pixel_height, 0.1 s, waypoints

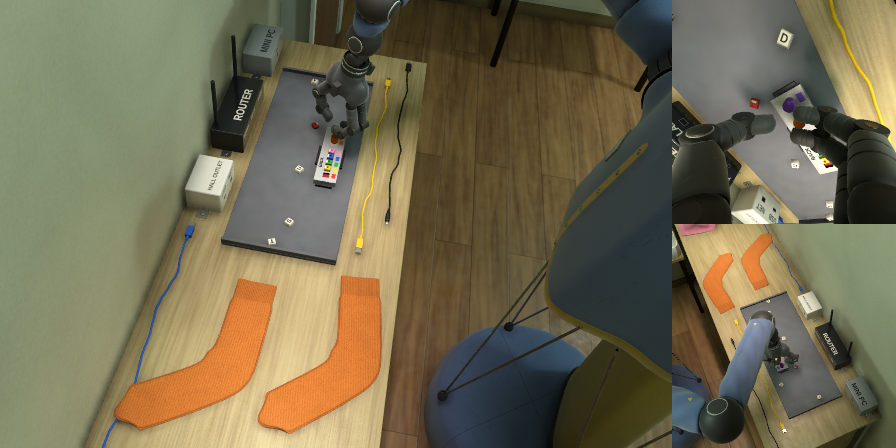R 78 1037 1120, -17 98 6, 69 16 -70, 18, tips 0 -21 159, 15 19 160, -15 19 160. Camera 1098, 6 79 62, 100 -8 0

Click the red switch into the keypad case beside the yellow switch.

R326119060489565506501t500500500i500501501m500500500
